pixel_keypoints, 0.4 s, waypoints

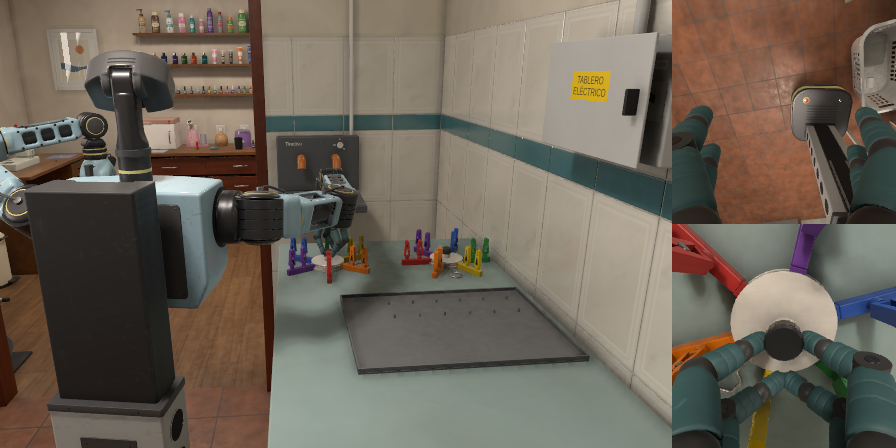R -12 80 1625, 1 96 28, -73 -19 66, 22, tips 18 -19 130, 19 19 130, -19 5 126, -19 -5 126. L -634 -46 1435, 1 96 28, 100 2 -10, 112, tips 19 66 131, 19 -66 131, -19 -66 131, -19 66 131. Base. Camera 582, -1 -96 -28

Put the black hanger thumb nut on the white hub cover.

R497484496498543497495538495t500523490i500463479m500480488r500520488 L262408500290474500245473500 B500500500
